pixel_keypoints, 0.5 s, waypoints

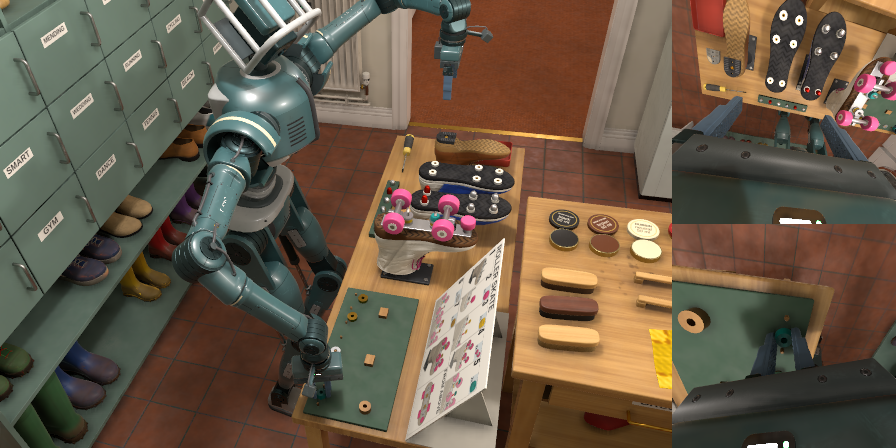R -35 396 1435, 7 75 66, -100 10 -1, 22. L 307 -376 1636, 7 75 66, -27 65 -71, 110. Base. Camera 1257, -7 -75 -66

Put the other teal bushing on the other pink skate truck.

R504586489511636491503642487
